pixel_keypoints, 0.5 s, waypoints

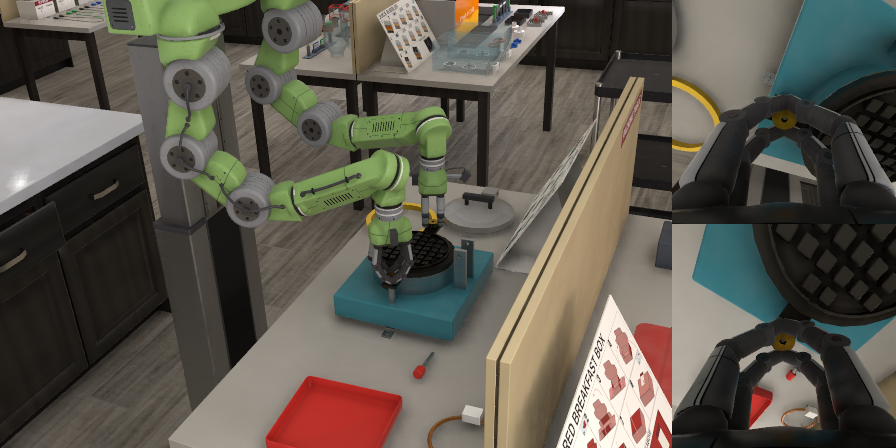R 123 112 1771, 7 87 48, 99 -13 10, 0, tips 19 -4 145, 18 3 145, -18 2 144, -18 -5 145. L 240 -6 1977, 7 88 48, -9 48 -87, 0, tips 19 5 144, 18 -1 144, -18 -4 145, -18 5 145. Base. Camera 1092, -7 -88 -48

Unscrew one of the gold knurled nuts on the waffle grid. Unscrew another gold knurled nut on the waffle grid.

R552504501553579496555571505t499534474i500455458m500456460r500546457 L595429500599495502591493497t499499502i500502500m500504500r500495499 B500500500
